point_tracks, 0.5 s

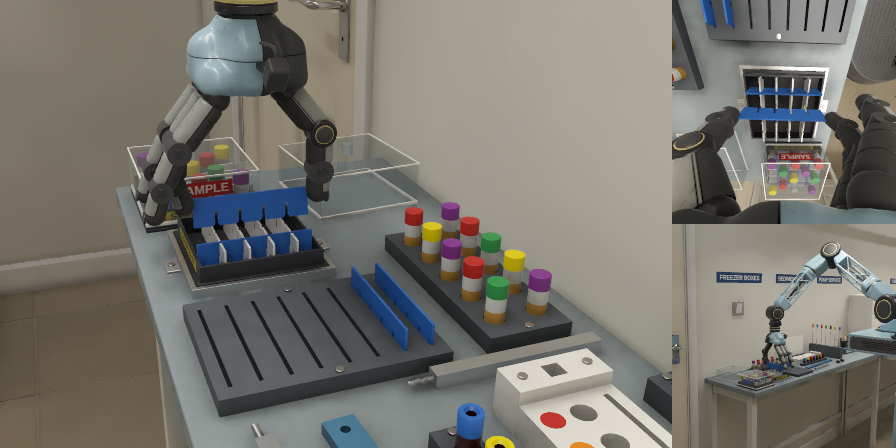R -89 -37 783, -3 92 40, -94 11 -31, 118, tips 0 -73 176, 30 100 173, 0 68 179, -30 101 174. Camera 370, 1 -91 -41
0: (246.4, 71.4, 0.736)
1: (312.3, 181.5, 0.805)
2: (181.3, 193.9, 0.762)
3: (0.000, -0.073, 0.176)
4: (0.030, 0.100, 0.173)
5: (0.000, 0.068, 0.179)
6: (-0.030, 0.101, 0.174)

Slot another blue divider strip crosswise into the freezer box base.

0: (245.9, 70.5, 0.737)
1: (304.3, 180.9, 0.805)
2: (188.0, 192.1, 0.765)
3: (0.000, -0.068, 0.177)
5: (0.000, 0.060, 0.179)
6: (-0.030, 0.100, 0.174)
